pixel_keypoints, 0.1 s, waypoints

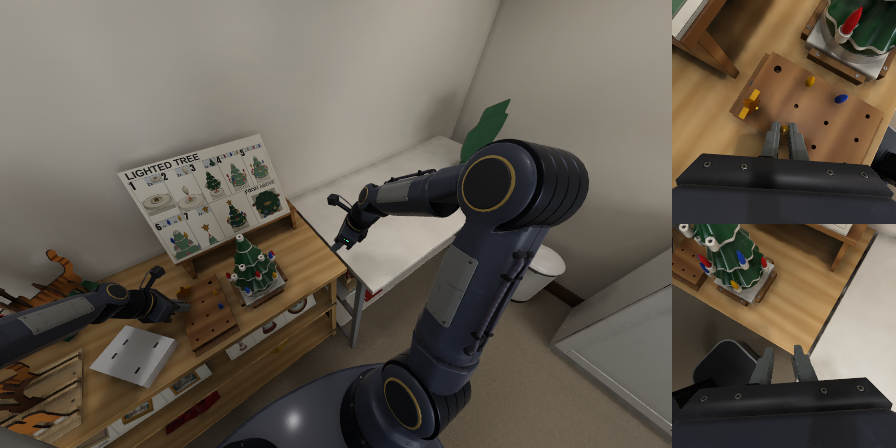R 1 61 720, -43 52 74, 32 -67 67, 28. L -470 253 720, 20 35 91, 88 35 -33, 12. Base. Camera 741, 0 -70 -71

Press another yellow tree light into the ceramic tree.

R518498500497537500502520500 L320596450358605460354600456 B500500500
